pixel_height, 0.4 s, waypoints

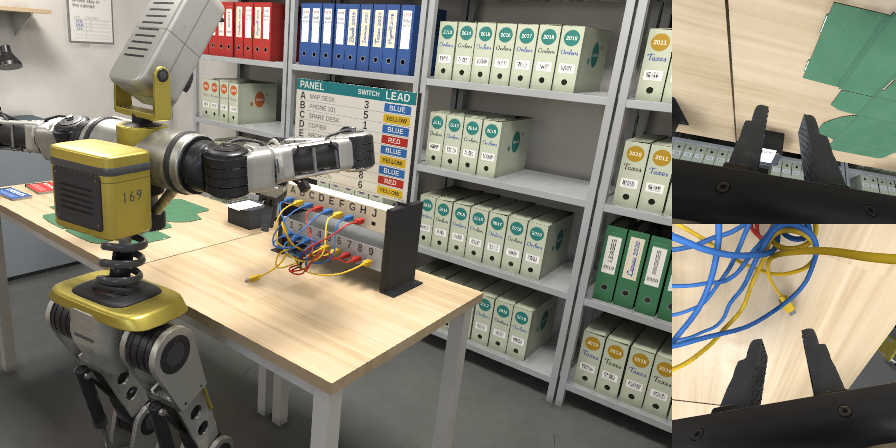R -152 479 1484, -14 99 -1, -18 -4 -98, 33. L -545 462 1687, 32 87 38, -76 0 65, 29. Base. Camera 647, 2 30 95, 100 -7 0

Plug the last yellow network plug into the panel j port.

R256241118500468493500 L143190185
